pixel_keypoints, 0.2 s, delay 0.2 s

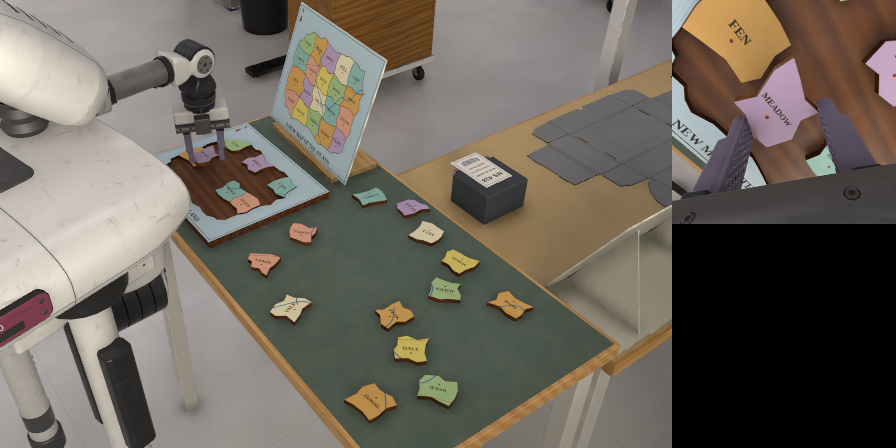R -277 -148 1653, 1 78 62, 98 -14 16, 53. Base. Camera 973, -1 -78 -62

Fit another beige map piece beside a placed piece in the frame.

R365335508358410508386404507 B500500500
